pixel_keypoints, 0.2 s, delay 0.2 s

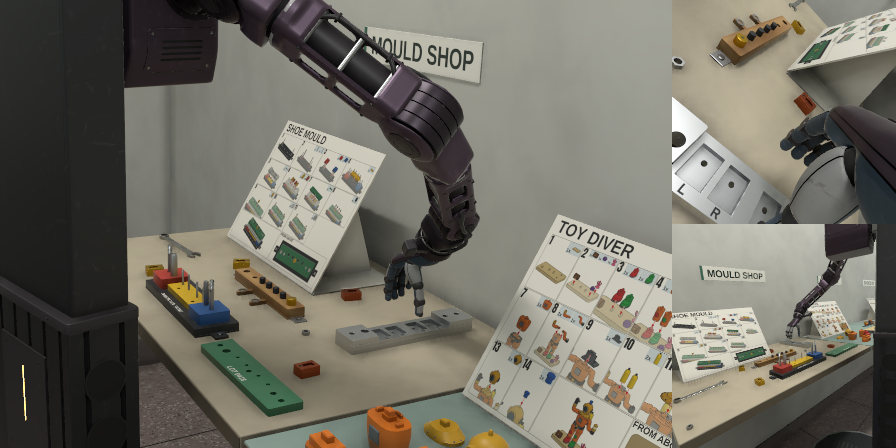R 116 132 1536, -4 96 27, -51 -26 82, 70, tips 12 -2 105, 18 80 106, 3 81 105, -10 81 102, -23 78 90. Base. Camera 594, 4 -96 -27

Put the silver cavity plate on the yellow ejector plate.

R571518501582631500552607501t500500500i500500500m500500500r500500500l499502499 B500500500
